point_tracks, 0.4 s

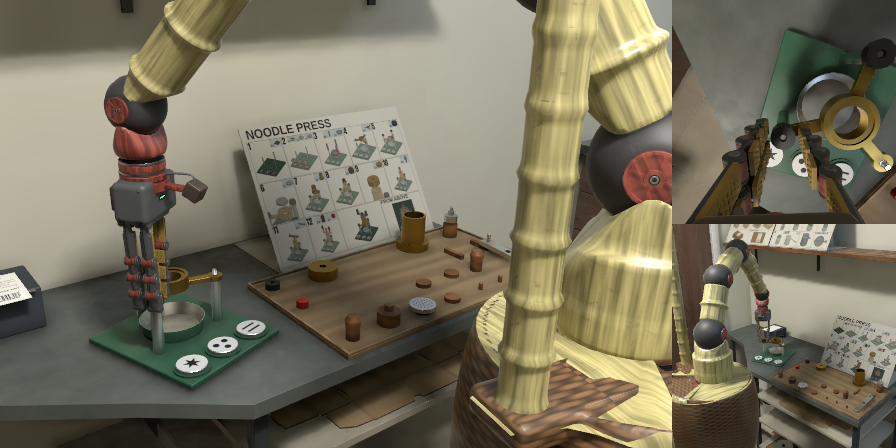R -269 99 1013, -1 93 36, 25 -34 91, 33. Base. Camera 1372, 1 -94 -35
0: (146.3, 214.1, 0.970)
1: (144.9, 297.9, 0.988)
2: (162.4, 282.3, 1.037)
base: (0.000, 0.000, 0.000)

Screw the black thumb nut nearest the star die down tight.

0: (145.8, 212.9, 0.969)
1: (144.3, 296.7, 0.988)
2: (161.8, 281.2, 1.036)
